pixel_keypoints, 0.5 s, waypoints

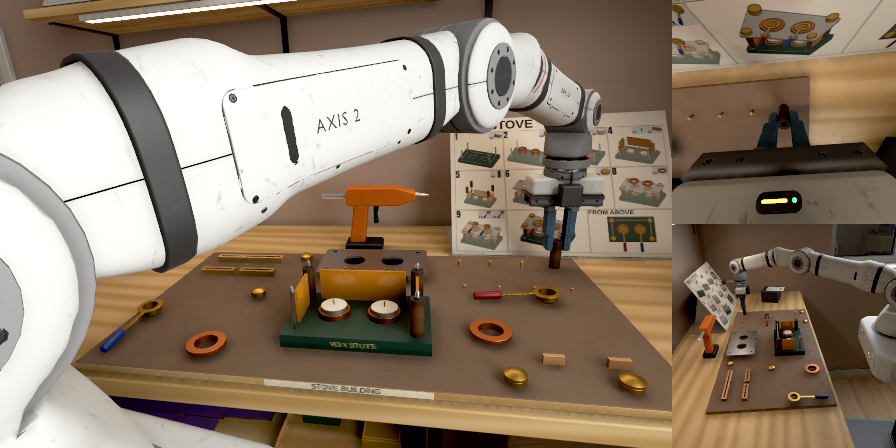R 393 33 714, 6 95 30, 98 0 -20, 17. Base. Camera 329, -6 -95 -30

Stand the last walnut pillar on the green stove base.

R709365442697473443709473448 B500500500
